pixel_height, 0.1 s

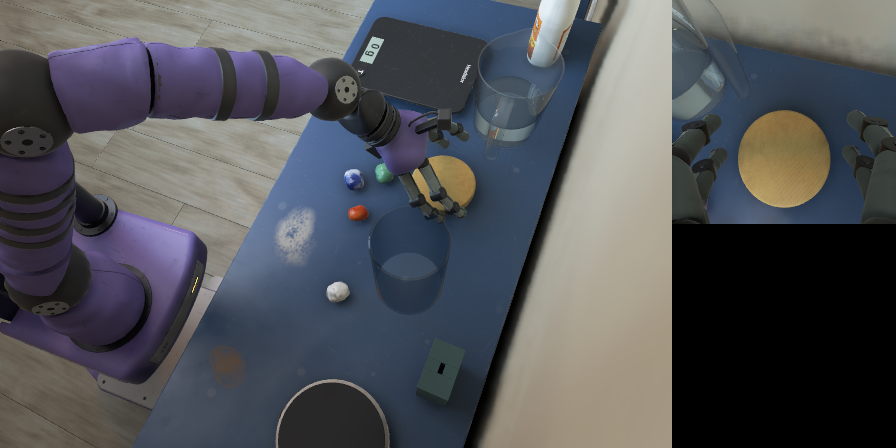R 88 705 397, 63 77 -9, -14 0 -99, 115, tips 18 -66 147, 18 66 146, -18 66 146, -18 -66 146. Camera 755, -11 90 42, 99 12 0

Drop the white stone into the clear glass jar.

R433166077500500500501t500500500i500500500m500500500r500500500
